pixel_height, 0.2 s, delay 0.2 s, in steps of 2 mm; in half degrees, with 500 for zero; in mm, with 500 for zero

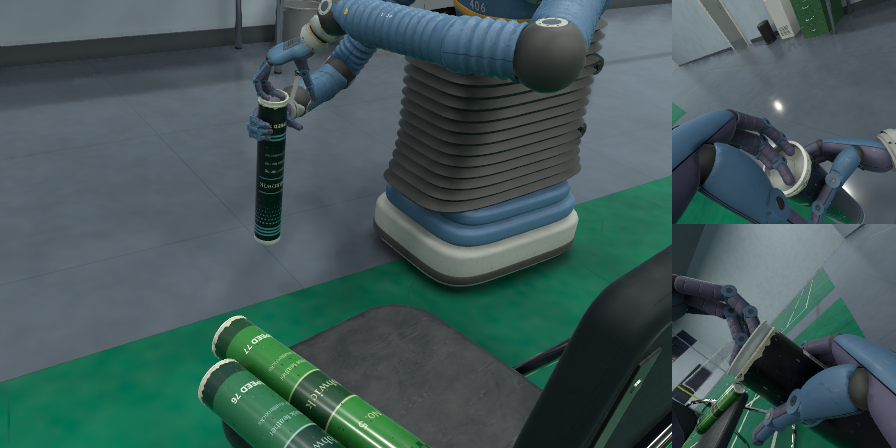R -82 580 1436, 38 -6 -92, -92 4 -38, 57, tips 10 9 146, 21 84 141, 6 77 141, -9 82 137. L -83 511 1459, -4 97 24, 100 4 4, 74, tips 13 27 139, 23 -79 142, 6 -46 139, -10 -80 137. Camera 1080, 3 50 86, 100 -7 0

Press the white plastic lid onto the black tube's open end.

R283124250500500500485t502524500i499479497m500497499r500495500 L284093283500500500499t500500500i500501500m500500500r500501501
